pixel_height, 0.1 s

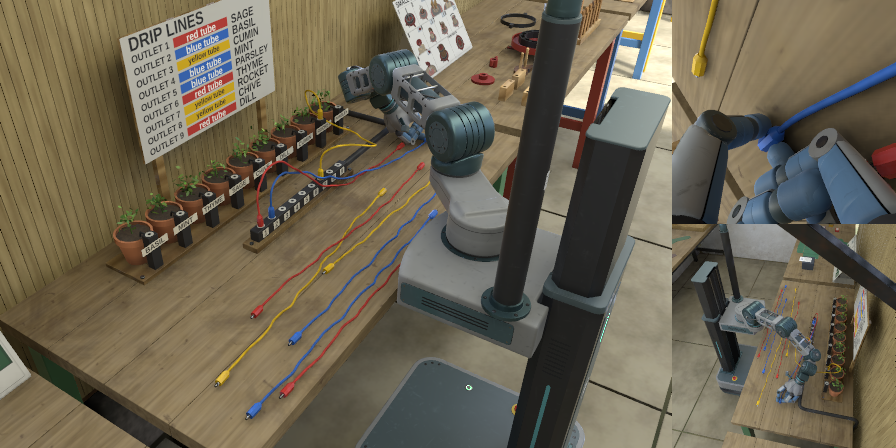R 256 910 1729, 64 74 18, -65 41 63, 5, tips 0 -29 161, -17 0 122, 0 -6 144, 23 0 94. Base. Camera 916, -1 58 82, 100 1 0

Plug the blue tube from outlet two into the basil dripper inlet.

R421138004500500501495t500510497i494500490m500492492r501500505
